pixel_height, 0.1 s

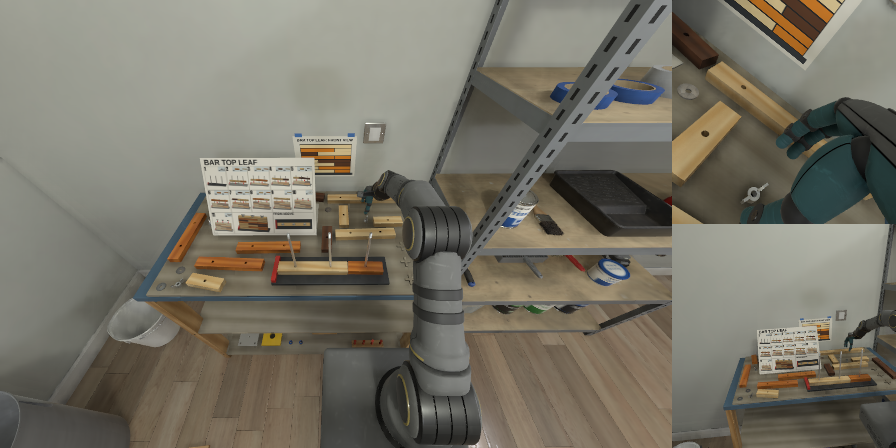R 111 574 632, -20 98 0, 0 0 100, 55, tips 13 5 104, 18 72 105, 4 73 105. Base. Head 0 47. Camera 713, 0 73 68, 100 0 0

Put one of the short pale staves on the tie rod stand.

R380205121500500503501t500499500i500499500m500500500 B500500500
